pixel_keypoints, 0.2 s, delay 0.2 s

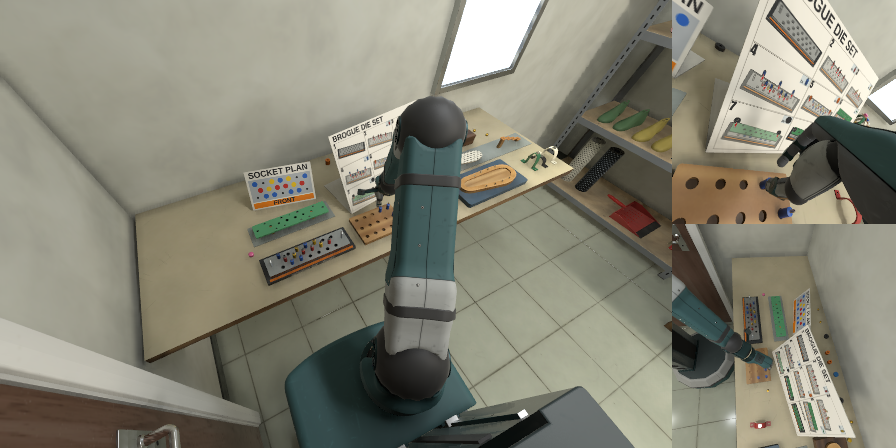R 153 -87 998, 0 60 80, 10 -80 60, 9, tips 15 30 125, 15 64 126, 7 44 74. Base. Head -23 52. Camera 1621, 0 -62 -79

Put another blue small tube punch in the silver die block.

R548439543543479537543467542t500499500i500500500m500500500 B500500500 E501500
